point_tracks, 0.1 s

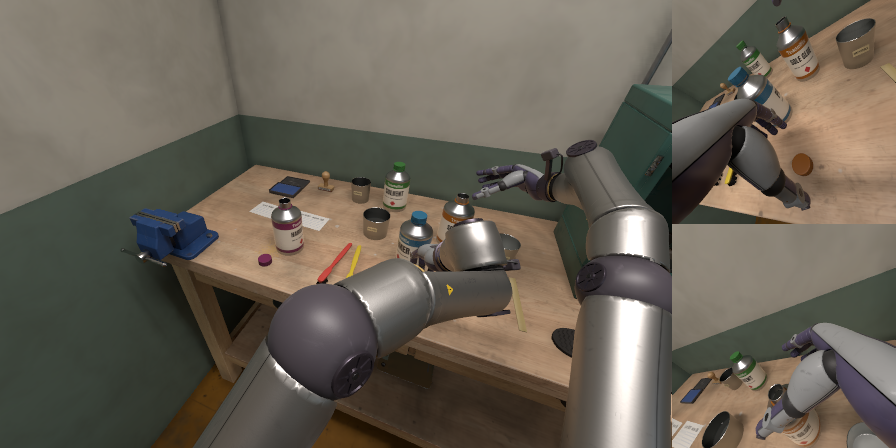R 384 -103 787, -77 17 61, 46 -50 73, 106, tips 17 -13 136, 28 115 137, 5 115 138, -18 116 134. L 221 145 671, 0 82 58, 4 58 -82, 102, tips 16 8 136, 28 -110 138, 5 -111 138, -17 -111 134. Camera 580, 0 -81 -59
0: (532.8, 171.7, 0.713)
1: (476.8, 194.6, 0.741)
2: (481.9, 175.3, 0.832)
3: (0.017, -0.013, 0.136)
4: (0.028, 0.115, 0.137)
5: (0.005, 0.115, 0.138)
6: (-0.018, 0.116, 0.134)
10: (443.7, 245.8, 0.602)
11: (441.5, 308.5, 0.621)
12: (424.8, 267.9, 0.721)
13: (0.016, 0.008, 0.136)
14: (0.028, -0.110, 0.138)
15: (0.005, -0.111, 0.138)
16: (-0.017, -0.111, 0.134)

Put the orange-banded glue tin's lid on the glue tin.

0: (532.7, 171.7, 0.713)
1: (476.8, 194.6, 0.741)
2: (481.8, 175.3, 0.832)
3: (0.017, -0.012, 0.136)
4: (0.029, 0.115, 0.137)
6: (-0.017, 0.116, 0.134)
10: (442.7, 249.9, 0.608)
11: (440.3, 312.0, 0.627)
12: (424.0, 271.1, 0.728)
